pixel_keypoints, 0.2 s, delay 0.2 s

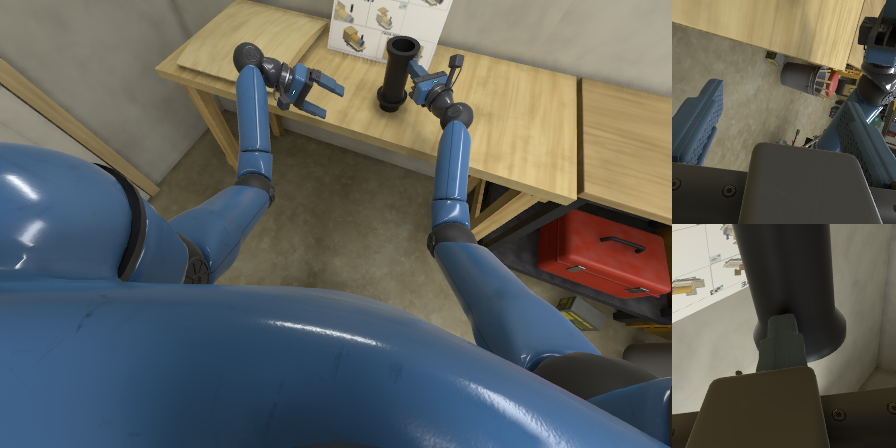R 221 -452 683, -37 -84 40, -93 33 -15, 0. L -16 -347 676, 86 20 46, 50 -19 -85, 94. Base. Camera 1391, 0 -42 -91

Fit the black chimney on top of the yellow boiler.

R593321532581280533563286525 L454288500 B500500500
